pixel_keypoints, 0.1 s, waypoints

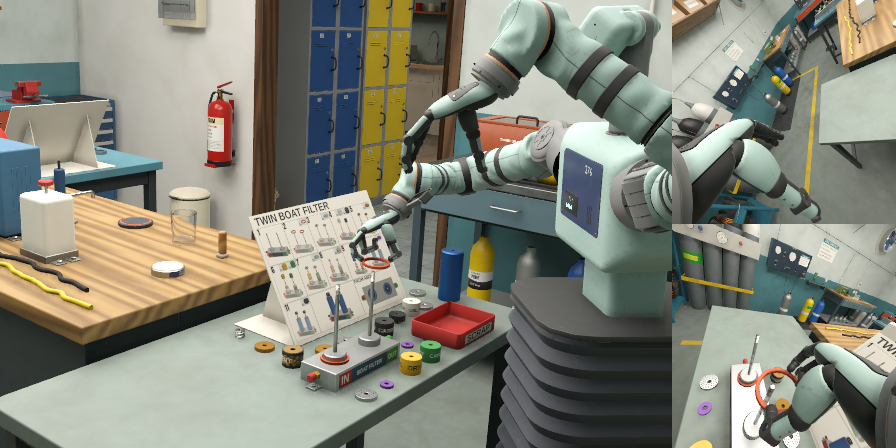R 81 79 1685, 3 99 -17, -99 0 -17, 33, tips 13 8 93, 13 69 92, 5 38 53. L 144 -78 1086, -4 97 26, 100 2 9, 81, tips 13 10 103, 18 -89 104, 3 -90 105. Base. Camera 722, 4 -97 -26

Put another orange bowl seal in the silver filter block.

R535520505546606504528606506t500509499i501490498m500500500 L614274500644412500570409500 B500500500
